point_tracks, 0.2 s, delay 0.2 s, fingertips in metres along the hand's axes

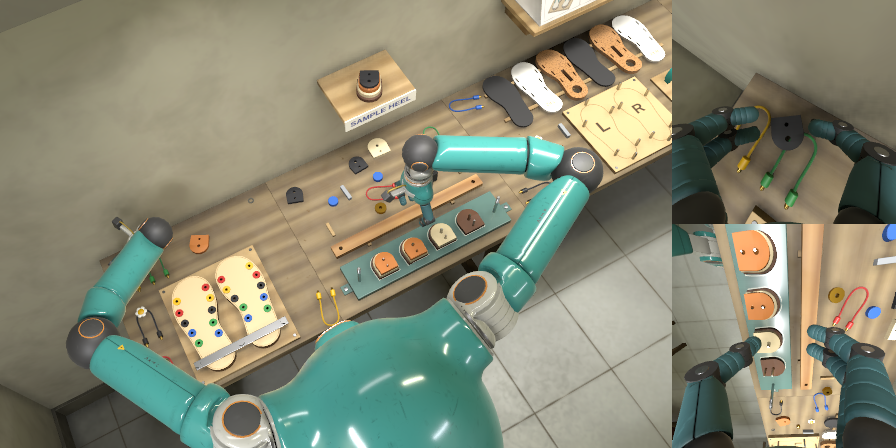R 181 -33 1514, 6 46 89, -46 -77 43, 50, tips 0 -34 145, 12 33 147, -12 33 146. L -500 69 1619, -49 20 85, 55 -69 48, 48, tips 0 33 130, 12 -32 131, -12 -32 131. Base. Camera 1475, -6 -47 -88
0: (416.6, 181.6, 1.408)
1: (422.3, 220.6, 1.499)
2: (406.4, 197.0, 1.529)
3 thumb: (0.000, -0.034, 0.145)
4 index: (0.012, 0.033, 0.147)
5 middle: (-0.012, 0.033, 0.146)
10: (141.8, 242.4, 1.517)
11: (139.7, 241.4, 1.635)
12: (120.2, 261.3, 1.602)
13 thumb: (0.000, 0.033, 0.130)
14 index: (0.012, -0.032, 0.131)
15 middle: (-0.012, -0.032, 0.131)
base: (0.000, 0.000, 0.000)

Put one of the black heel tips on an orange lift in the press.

0: (416.7, 181.7, 1.408)
1: (422.4, 220.7, 1.498)
2: (406.4, 197.0, 1.529)
3 thumb: (0.000, -0.035, 0.146)
4 index: (0.012, 0.034, 0.147)
5 middle: (-0.012, 0.034, 0.147)
10: (142.3, 243.6, 1.521)
11: (140.4, 242.4, 1.640)
12: (120.6, 262.2, 1.607)
13 thumb: (0.000, 0.034, 0.130)
14 index: (0.012, -0.032, 0.130)
15 middle: (-0.012, -0.033, 0.131)
